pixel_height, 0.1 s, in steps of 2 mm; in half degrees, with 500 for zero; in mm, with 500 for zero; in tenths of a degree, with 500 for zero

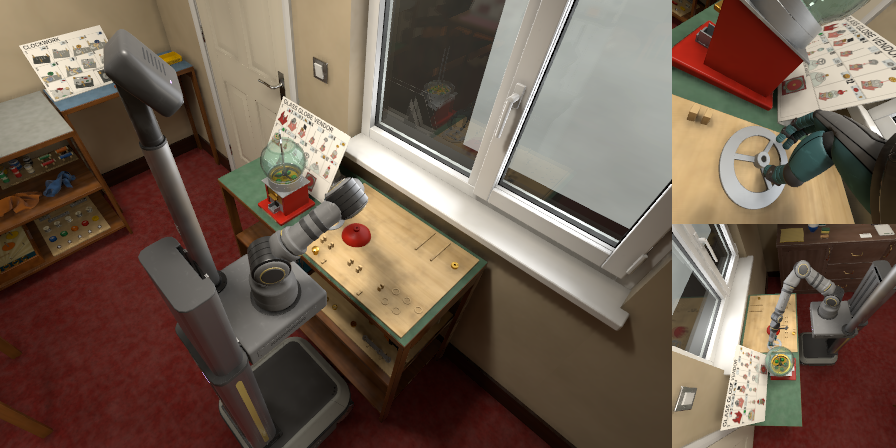R -19 1059 1043, 0 100 0, -23 0 97, 34, tips 13 16 104, 20 62 105, 5 62 105. Base. Camera 1920, 0 74 68, 100 0 0

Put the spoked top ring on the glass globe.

R329211428t500500500i500500500m500499500
